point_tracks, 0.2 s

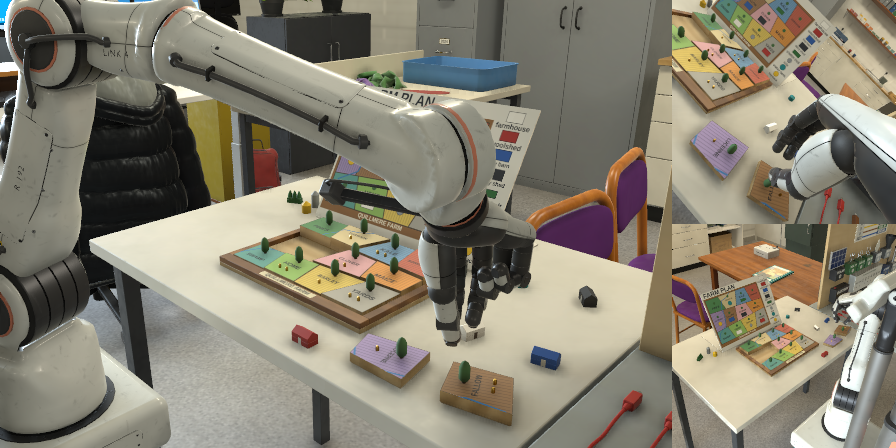R 147 115 787, 7 90 42, 46 -41 79, 23, tips 21 44 177, 34 89 179, 9 88 178, -14 57 94, -30 56 84. Base. Camera 1284, -1 -93 -35
0: (457.6, 229.1, 0.736)
1: (451.1, 327.9, 0.770)
2: (462.3, 309.3, 0.804)
3: (0.021, 0.044, 0.177)
4: (0.034, 0.089, 0.179)
5: (0.009, 0.088, 0.178)
6: (-0.014, 0.057, 0.094)
7: (-0.030, 0.056, 0.084)
base: (0.000, 0.000, 0.000)

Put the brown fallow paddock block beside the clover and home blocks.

0: (469.5, 243.8, 0.721)
1: (461.4, 344.4, 0.754)
2: (468.6, 324.0, 0.790)
